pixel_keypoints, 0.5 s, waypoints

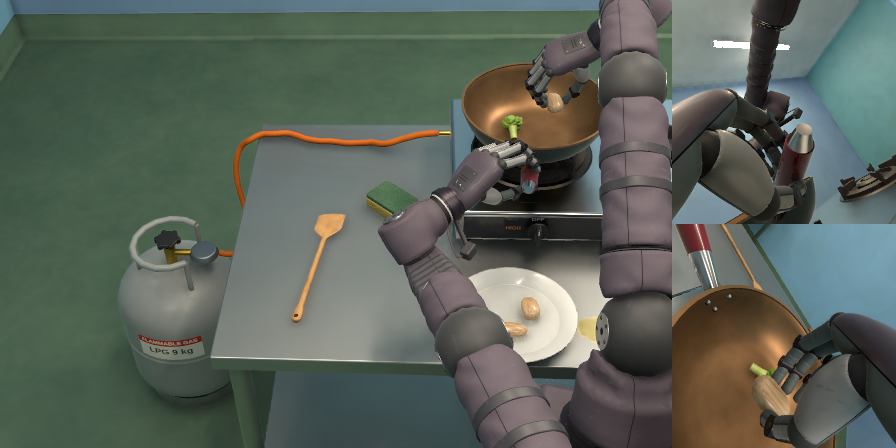R 419 -239 1764, -5 53 85, -99 6 -10, 25, tips 14 19 139, 21 60 141, 4 58 140, -12 54 136, -27 57 121. L 331 -79 1587, 80 -5 60, -28 85 44, 22, tips 15 -25 140, 21 -62 141, 4 -62 140, -12 -56 136, -27 -59 121. Camera 1266, -5 -74 -67

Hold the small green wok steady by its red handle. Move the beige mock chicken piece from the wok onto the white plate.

R736246485727309486712311486t501506499i500496499m500498499r500501500l500500500 L640433500686440498691420502t501485496i499510497m500505498r500500500l500500500
